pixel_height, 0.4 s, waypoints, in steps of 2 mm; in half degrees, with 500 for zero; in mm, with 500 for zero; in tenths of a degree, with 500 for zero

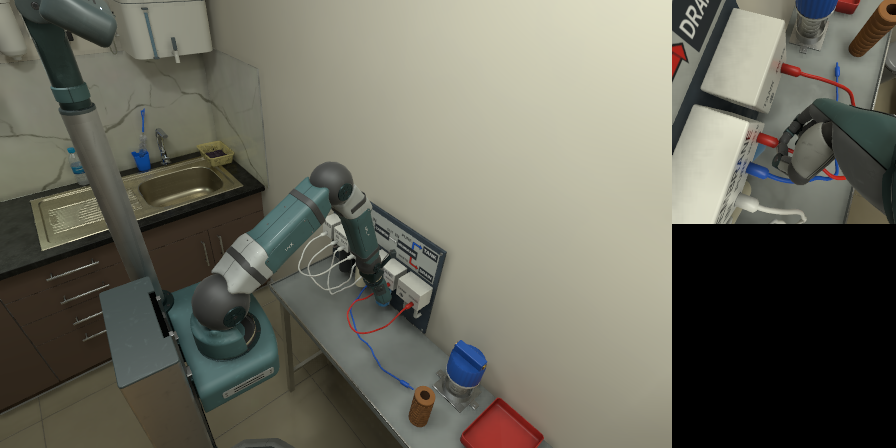R 179 956 921, 4 66 75, 38 69 -62, 0, tips 17 38 107, 19 52 108, 7 45 63. Base. Camera 1933, 1 59 81, 100 -3 0

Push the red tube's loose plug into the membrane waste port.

R379288493500500500511t500488502i498515499m500499508 B500500500
